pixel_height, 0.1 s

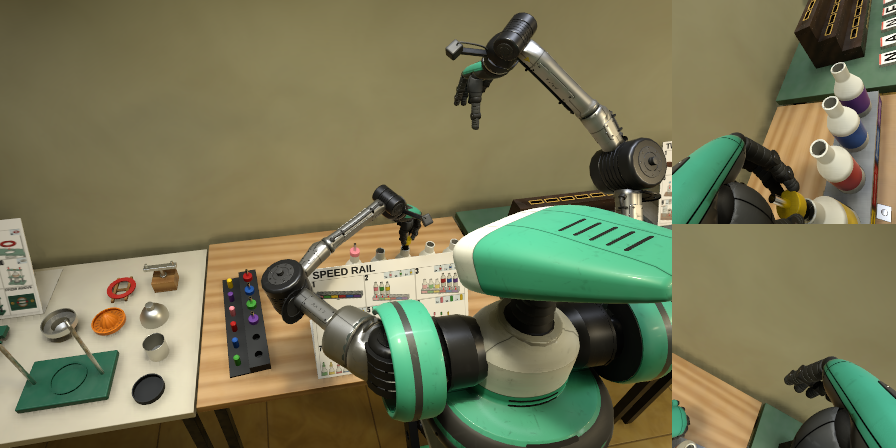R 295 444 890, 0 100 0, -8 0 100, 96, tips 15 -12 123, 21 106 124, 4 106 125, -13 107 122, -28 104 102. L 202 837 895, 0 100 0, -62 0 -79, 19, tips 16 -28 124, 25 -61 126, 6 -64 125, -10 -43 56, -22 -42 51. Base. Camera 1049, 0 66 75, 100 0 0

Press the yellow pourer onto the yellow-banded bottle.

R466111606 L406238207500500500485t504474491i496516495m500512495r500501501l501500500 B500500500
